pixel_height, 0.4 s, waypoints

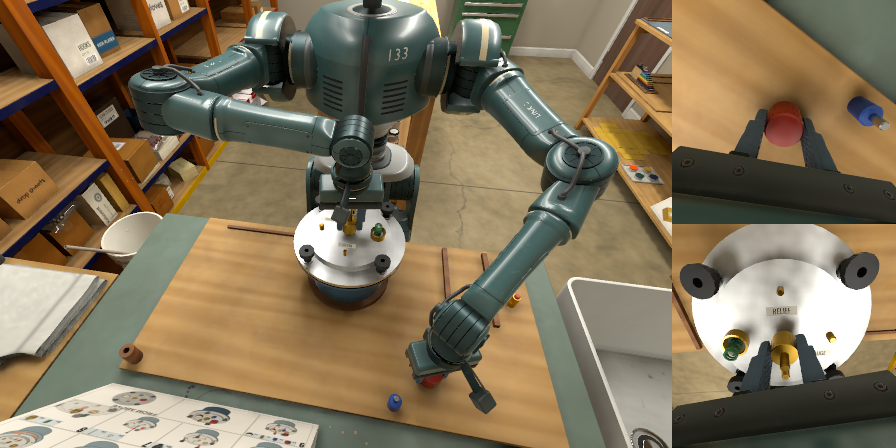R 24 472 434, 0 99 11, -100 0 0, 29. L 177 641 195, 1 100 0, -98 1 -17, 40. Base. Camera 676, -1 74 68, 100 1 0

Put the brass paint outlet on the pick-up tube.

R349224199501501500495 L430373035499500501496 B500500500
